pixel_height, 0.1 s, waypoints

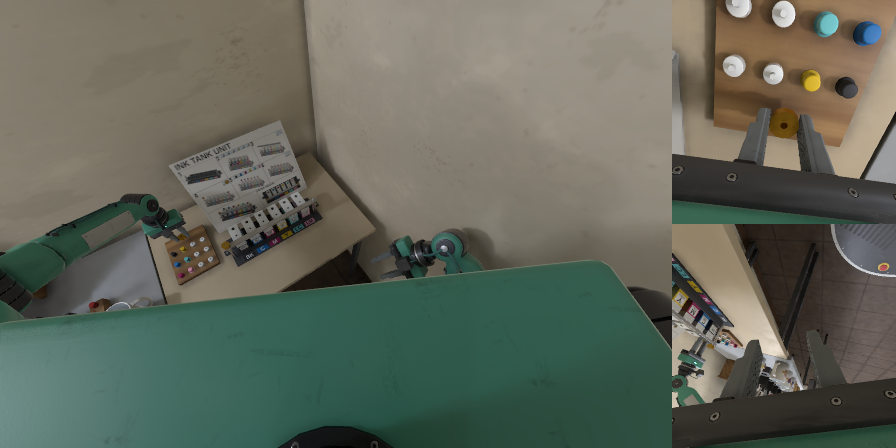R 132 642 211, -67 74 -3, 49 41 -77, 44. L -595 776 381, 1 100 -1, -82 0 -58, 27. Base. Head -6 61. Camera 827, 0 87 49, 100 0 0

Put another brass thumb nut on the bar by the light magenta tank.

R379267185500500499500 L179229095500481500473 B500500499 E505500
